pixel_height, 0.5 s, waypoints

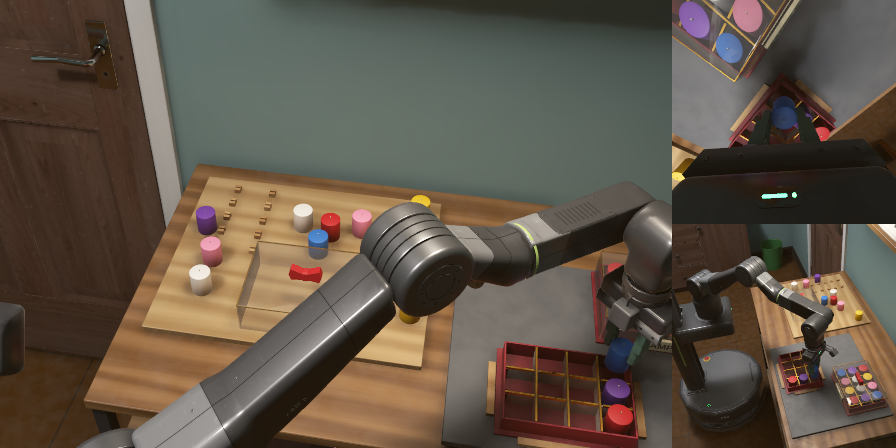R 437 963 767, 0 100 0, 57 0 -82, 34. Base. Camera 1066, 0 68 73, 100 -1 0

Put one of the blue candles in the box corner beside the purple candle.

R616359067500500500490 B500500500
